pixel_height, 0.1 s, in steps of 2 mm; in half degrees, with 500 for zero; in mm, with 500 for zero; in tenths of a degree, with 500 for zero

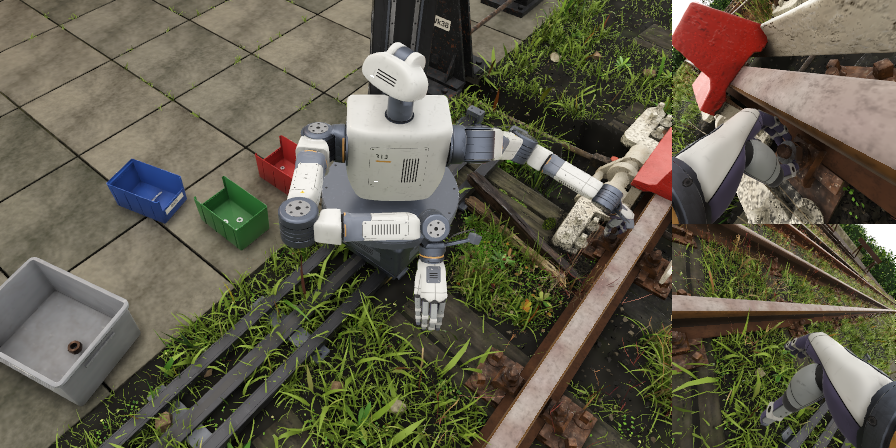R 235 1186 704, 0 100 0, -2 0 -100, 96, tips 15 -12 123, 21 106 124, 4 106 125, -13 107 122, -28 104 102. L 952 1464 1165, 0 100 0, -94 0 -35, 34, tips 16 -21 125, 25 -69 125, 7 -70 126, -10 -43 56, -22 -41 51. Base. Camera 1560, -1 77 63, 100 1 0

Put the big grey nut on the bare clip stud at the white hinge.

R432305187 L612230047500500500508t500506499i500493500m500493500r500500501l500500500 B500500500
